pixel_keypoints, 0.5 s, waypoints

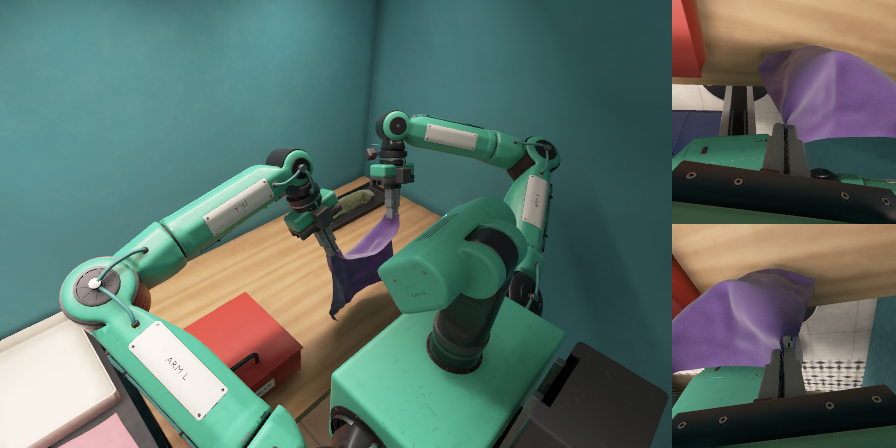R 139 -26 969, 2 98 21, 76 -15 63, 3. L -10 54 854, 38 78 49, 71 -59 38, 3. Base. Camera 841, 3 -79 -61

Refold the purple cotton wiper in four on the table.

R520451638509510652516507656 L442507661460552672452561672 B500500500
